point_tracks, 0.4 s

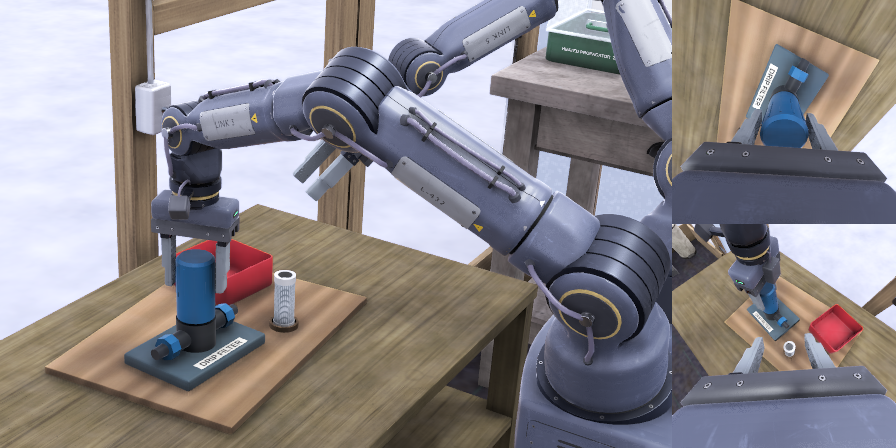R -38 -61 1601, -69 72 10, -30 -40 87, 59. L -195 77 1558, -5 92 40, -98 -13 18, 63. Base. Camera 837, 4 -91 -40
0: (366.4, 119.3, 1.590)
1: (316.5, 191.0, 1.567)
2: (301.1, 170.8, 1.635)
10: (194.5, 198.5, 1.510)
11: (166.7, 274.2, 1.566)
12: (223.3, 282.3, 1.551)
base: (0.000, 0.000, 0.000)

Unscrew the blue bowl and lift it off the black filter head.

0: (366.4, 119.3, 1.590)
1: (316.5, 190.9, 1.567)
2: (301.1, 170.8, 1.635)
10: (195.1, 198.8, 1.511)
11: (186.3, 266.2, 1.593)
12: (204.8, 291.3, 1.525)
